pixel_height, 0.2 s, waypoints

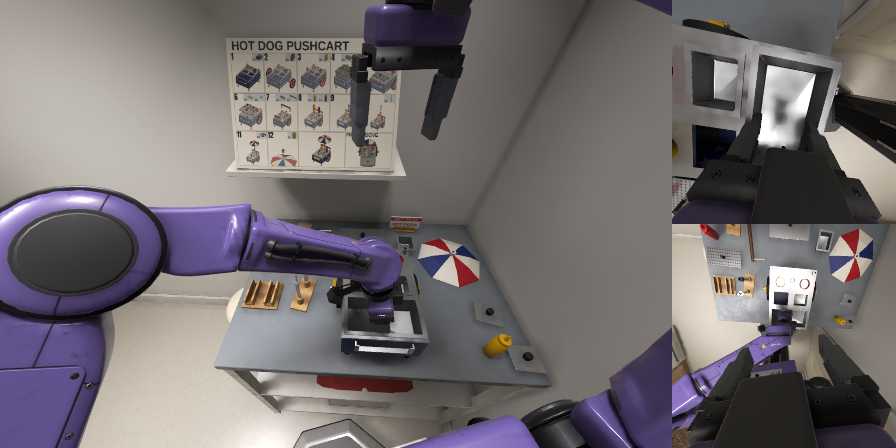R 81 116 310, 0 100 0, 98 0 21, 94. L 108 516 236, 20 98 -1, -6 0 -100, 61. Base. Head -12 43. Camera 655, 0 68 73, 100 0 0

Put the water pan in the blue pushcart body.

R394130539 L381316135500500500509 B500500500
